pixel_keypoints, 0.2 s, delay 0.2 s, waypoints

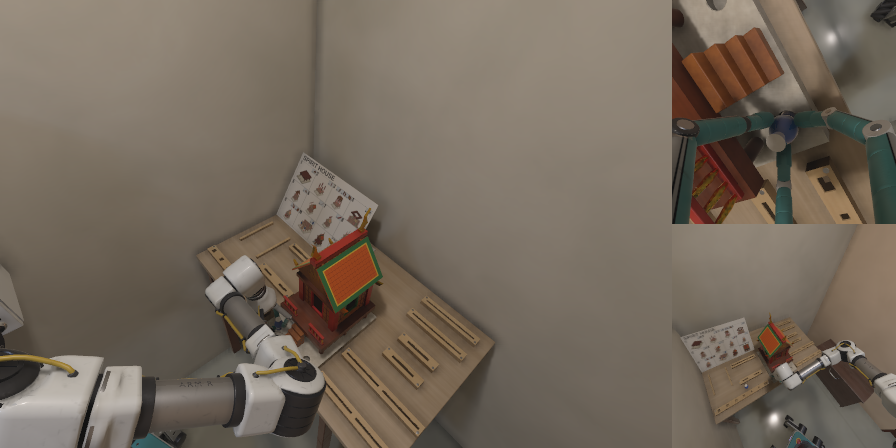R -183 315 1085, 17 64 75, -94 -13 32, 24, tips 0 -18 199, 15 9 199, -17 10 199. Base. Camera 1037, 7 -72 -69

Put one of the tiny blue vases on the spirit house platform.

R430621502446649504438646500t500507498i491494497m511494496 B500500500
